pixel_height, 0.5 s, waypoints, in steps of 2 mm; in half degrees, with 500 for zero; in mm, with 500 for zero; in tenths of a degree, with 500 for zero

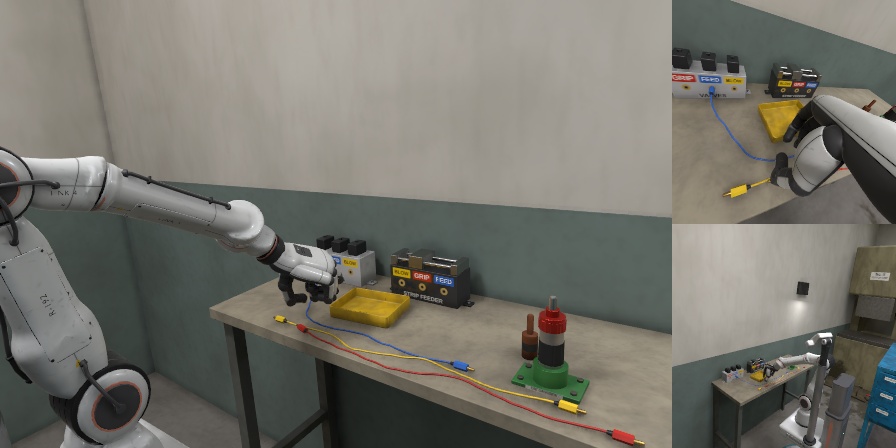R -88 435 1006, -2 94 33, 97 -6 24, 11, tips 24 43 154, 25 90 157, 9 62 106, -14 57 94, -30 56 85. Base. Camera 1355, -2 24 97, 100 8 0

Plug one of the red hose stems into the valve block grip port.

R307316452491484504501t500500501i500500500m500500500l500499500 B500501500
